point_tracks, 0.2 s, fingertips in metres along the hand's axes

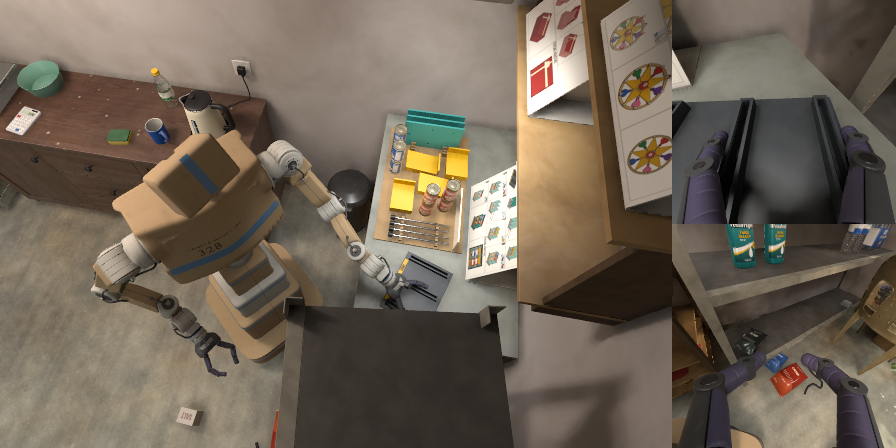R -383 512 1448, 62 76 20, -67 65 -37, 40, tips 0 -29 146, 0 28 147. L 297 290 1483, 72 61 33, -50 78 -37, 126, tips 0 75 146, 0 -74 147. Base. Camera 2306, -1 -44 -90
0: (205.4, 342.4, 1.423)
1: (234.7, 359.3, 1.459)
2: (221.9, 372.2, 1.437)
3 thumb: (0.000, -0.029, 0.146)
4 index: (0.000, 0.028, 0.147)
10: (393.9, 283.4, 1.444)
11: (407.2, 319.1, 1.456)
12: (424.0, 285.0, 1.511)
13 thumb: (0.000, 0.075, 0.146)
14 index: (0.000, -0.074, 0.147)
base: (0.000, 0.000, 0.000)

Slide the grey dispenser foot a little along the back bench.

0: (205.5, 342.5, 1.423)
1: (234.8, 359.3, 1.459)
2: (222.0, 372.3, 1.437)
3 thumb: (0.000, -0.028, 0.146)
4 index: (0.000, 0.028, 0.146)
10: (394.4, 283.5, 1.443)
11: (407.7, 319.2, 1.456)
12: (424.5, 285.1, 1.510)
